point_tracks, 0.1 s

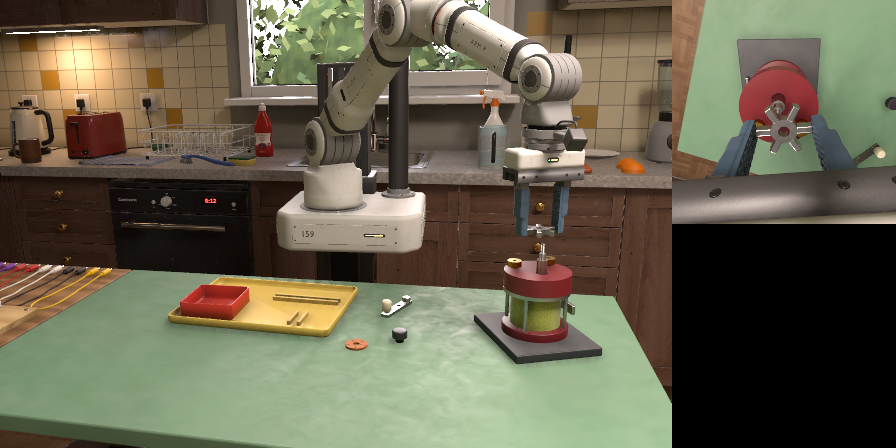R 315 3 981, 1 97 25, -97 7 -23, 51. Base. Camera 438, -2 -97 -24
0: (543.7, 147.8, 0.951)
1: (558.8, 223.6, 0.989)
2: (517.8, 226.8, 0.973)
base: (0.000, 0.000, 0.000)

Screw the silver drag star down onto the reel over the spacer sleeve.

0: (548.0, 152.2, 0.951)
1: (559.6, 227.7, 0.989)
2: (526.3, 231.5, 0.970)
